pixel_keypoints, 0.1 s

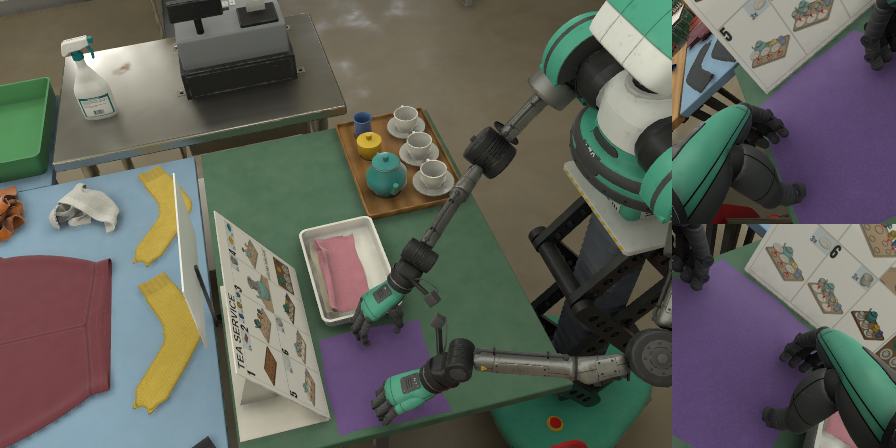R 103 251 1476, 10 74 66, -94 29 -19, 60, tips 15 9 124, 21 84 125, 4 84 125, -13 84 122, -28 87 109. L 137 372 1355, 7 62 78, 99 -13 1, 60, tips 15 -9 124, 21 -84 125, 4 -84 125, -13 -85 121, -28 -87 109. Base. Camera 1282, -7 -68 -73

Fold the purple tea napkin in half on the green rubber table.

R541611501559656501529671502t500500500i500500500m500500500r500500500l500500500 L565727503t500499500i500500500m500500500r500499500l500501500 B500500500
